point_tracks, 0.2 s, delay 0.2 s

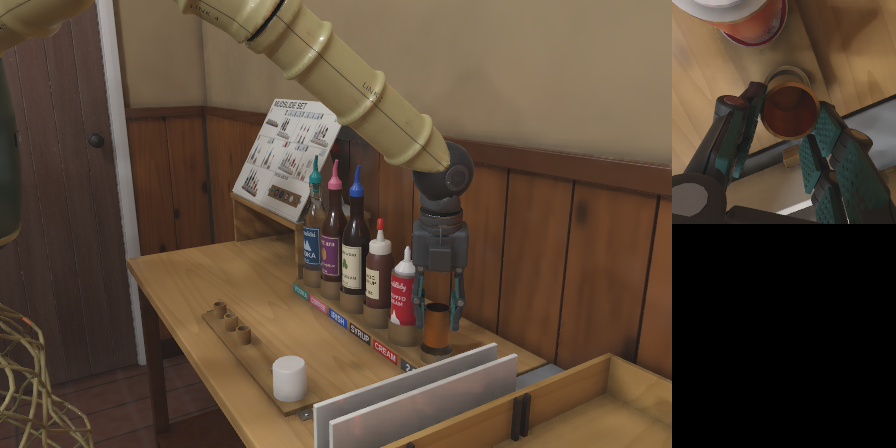R 161 139 869, 4 93 36, 99 3 -17, 40. Camera 481, -1 -96 -26
0: (439.1, 241.2, 0.826)
1: (417.6, 309.9, 0.874)
2: (455.9, 312.0, 0.864)

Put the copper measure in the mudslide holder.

0: (438.7, 254.7, 0.833)
1: (420.3, 322.0, 0.881)
2: (452.2, 323.9, 0.873)
